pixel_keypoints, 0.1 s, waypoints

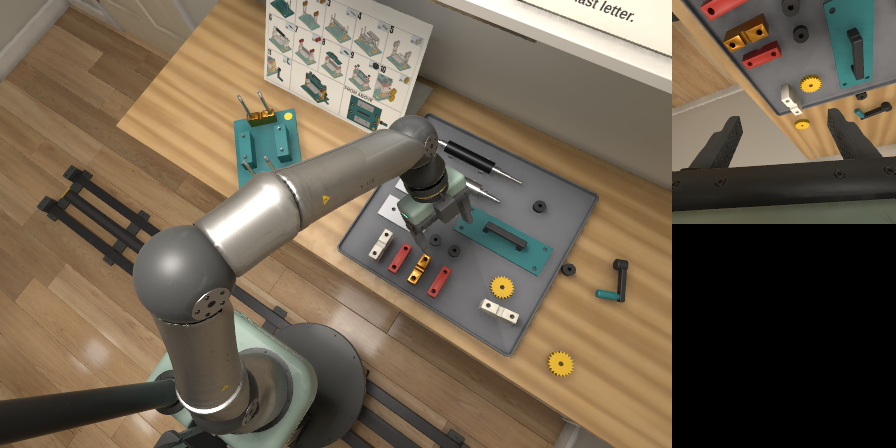R 202 16 760, 41 61 68, 79 -61 7, 86. Base. Camera 958, -14 -29 -95

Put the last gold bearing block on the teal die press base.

R585463538580549534624498533 B500500500
